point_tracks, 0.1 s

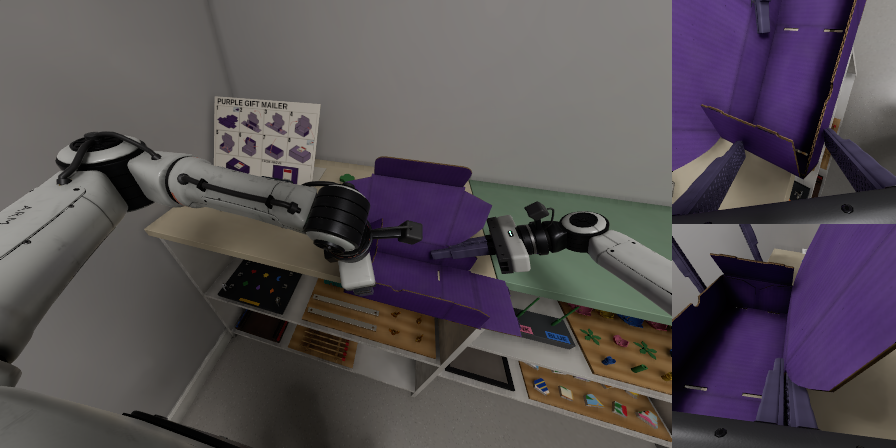R 251 71 558, -82 22 53, 29 -64 71, 2. L 57 85 486, 21 35 91, 14 91 -38, 106. Base. Head 15 42. Camera 1331, 0 -74 -67
0: (493.5, 243.3, 0.494)
1: (436.0, 254.7, 0.550)
2: (435.7, 248.1, 0.566)
10: (353.8, 248.6, 0.376)
11: (366.9, 292.2, 0.461)
12: (356.3, 235.2, 0.510)
base: (0.000, 0.000, 0.000)
head: (0.261, 0.732)

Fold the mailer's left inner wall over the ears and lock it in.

0: (491.6, 243.8, 0.495)
1: (434.5, 255.2, 0.551)
2: (434.2, 249.3, 0.565)
10: (371.0, 243.9, 0.389)
11: (372.5, 294.6, 0.464)
12: (366.7, 239.4, 0.524)
head: (0.260, 0.732)
